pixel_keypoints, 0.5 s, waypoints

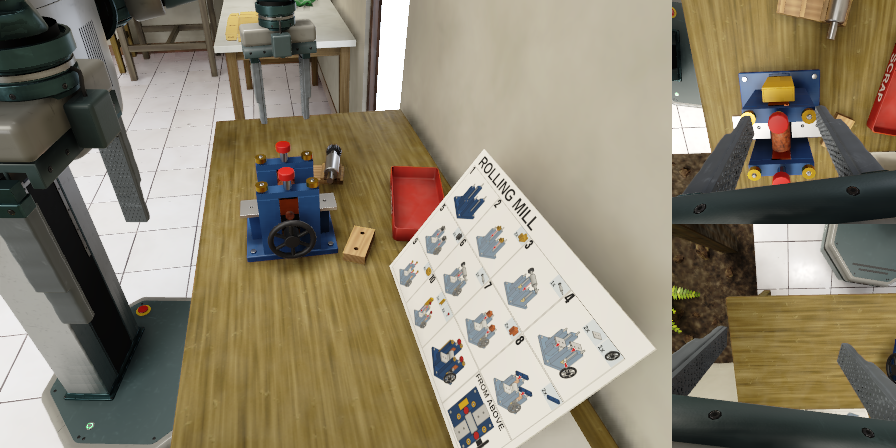R -219 29 425, 0 78 62, 2 -62 78, 128. L -102 -218 872, 1 79 62, 97 -16 20, 72. Base. Camera 1424, 0 -79 -62

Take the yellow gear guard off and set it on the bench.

R226378500236634500301476500 L439269537466355530421359539 B500501500
